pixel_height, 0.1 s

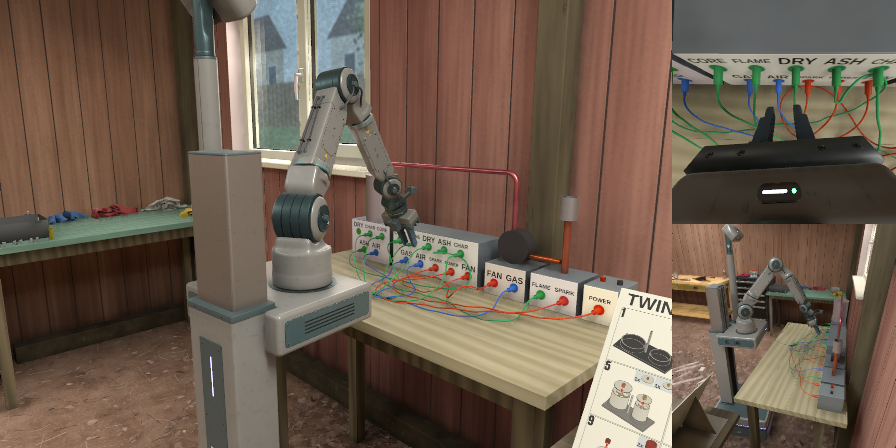R 233 389 1654, 35 87 35, 71 -1 -70, 26. Base. Camera 522, 0 19 98, 100 2 0

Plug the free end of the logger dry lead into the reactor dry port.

R393240137500484500500 B500500500
